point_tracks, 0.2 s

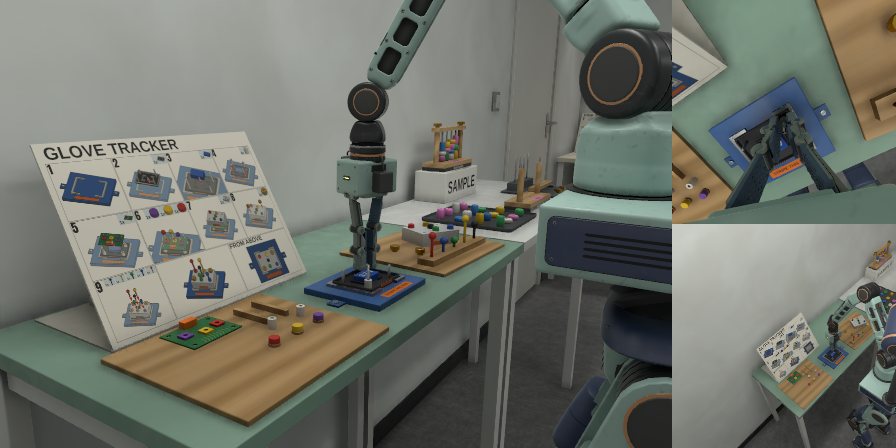R 53 63 1031, -1 98 22, 77 -13 63, 12. Base. Camera 1147, 1 -98 -22
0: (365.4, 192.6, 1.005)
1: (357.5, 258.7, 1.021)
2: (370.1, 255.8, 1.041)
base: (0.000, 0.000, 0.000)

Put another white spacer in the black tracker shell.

0: (365.3, 193.2, 1.005)
1: (354.4, 260.0, 1.017)
2: (373.0, 255.6, 1.046)
